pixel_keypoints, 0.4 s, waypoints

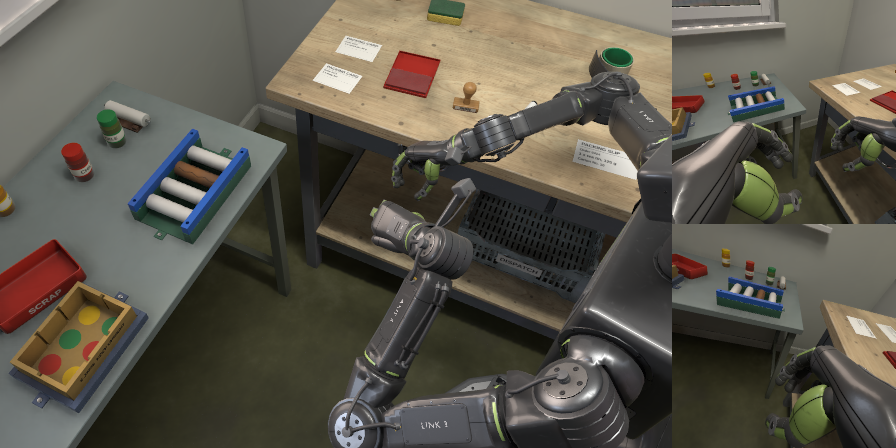R 155 -76 1263, -27 74 62, -74 -57 36, 35, tips 15 22 124, 24 72 125, 6 72 125, -10 40 66, -22 39 59. L 125 -5 1097, 25 6 97, 87 43 -25, 35, tips 15 -22 124, 24 -72 125, 6 -72 125, -9 -40 66, -21 -39 59. Base. Camera 1147, 0 -58 -81

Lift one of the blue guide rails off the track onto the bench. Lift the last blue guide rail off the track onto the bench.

R594375499582455500564435498t500500500i500500500m500500500r500500500l501500501 L558488499579503500556486498t500500500i500500500m500500500r500500500l500500500 B513500505
